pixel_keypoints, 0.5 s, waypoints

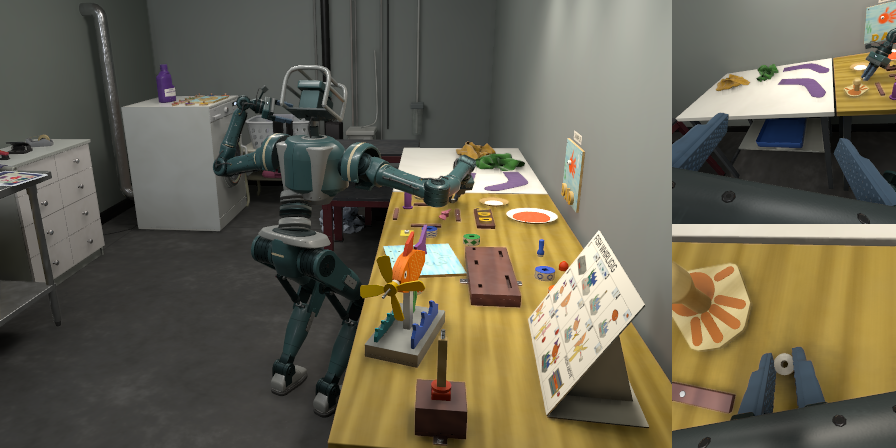R 481 -106 2437, -9 59 80, 98 -8 17, 19. L -208 -496 2647, 96 19 20, 1 70 -71, 110. Base. Camera 709, -3 -95 -32

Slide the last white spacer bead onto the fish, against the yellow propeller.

R624373471610393479615396477 B500500500
